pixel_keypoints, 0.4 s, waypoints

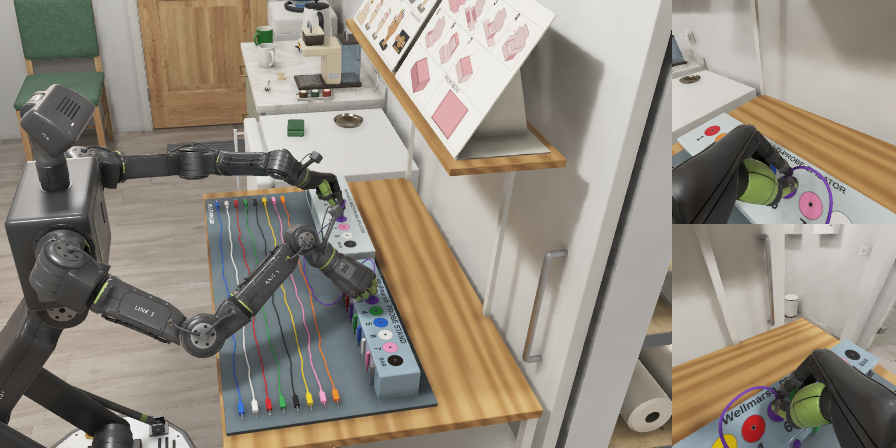R 82 149 1669, 37 45 81, 76 36 -54, 0, tips 16 39 125, 17 53 126, 7 44 68, -10 41 60, -21 40 55. L 13 -49 1975, 52 83 22, -45 48 -75, 0, tips 17 -36 125, 17 -52 126, 6 -43 67, -10 -41 60, -22 -40 54. Base. Camera 1148, 2 -84 -54

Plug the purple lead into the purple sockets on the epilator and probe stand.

R517564503530593503537598503t500506498i501490497r500500500l501500500 L480423503500480504503475504t498491498i500506499m500500500r500501501l501500501 B500500500
